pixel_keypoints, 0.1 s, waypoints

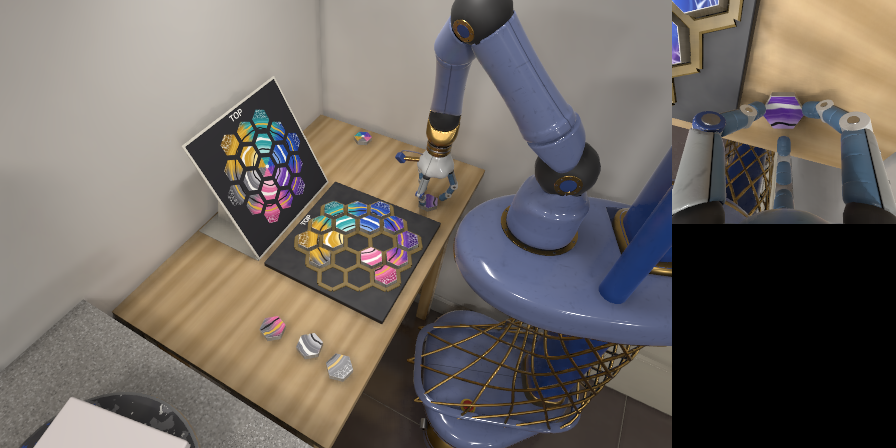R 253 -79 1228, 1 68 73, 64 -56 52, 49, tips 0 -32 147, 28 16 147, -28 16 147. Base. Camera 892, -1 -67 -74

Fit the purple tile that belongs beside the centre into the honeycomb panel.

R599408506585469506598449506t500501500i499499500m501500500 B500500500
